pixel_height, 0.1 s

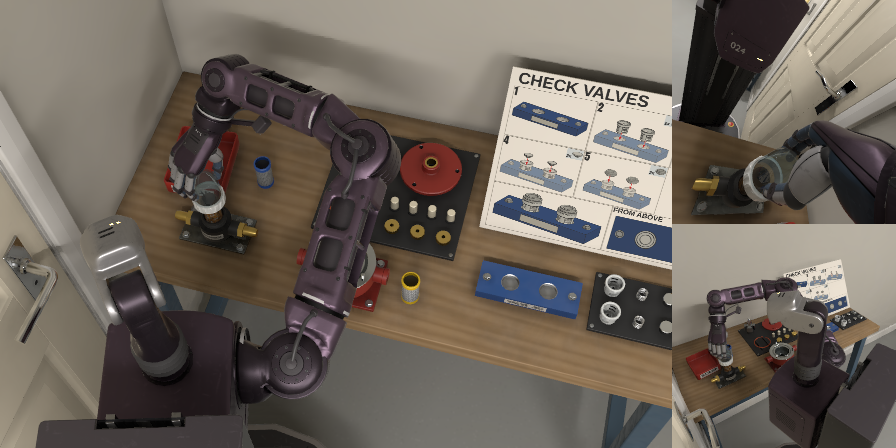R -273 1272 834, 0 100 0, -69 0 -73, 39, tips 13 15 104, 17 67 105, 3 67 105, -11 60 102, -23 61 91. Base. Camera 1425, -4 86 51, 100 4 0

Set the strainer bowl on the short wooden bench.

R218174179500525500485t504534488i499478495m501489497r500500500l500500500 B500500500
